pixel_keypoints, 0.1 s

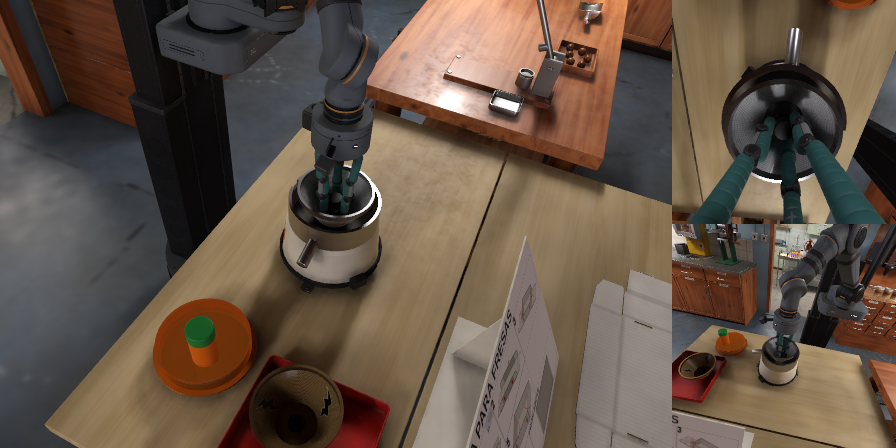R -2 -44 962, -7 68 73, -90 27 -33, 29. Camera 835, 7 -67 -74

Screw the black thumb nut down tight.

R503390500509455505485474493
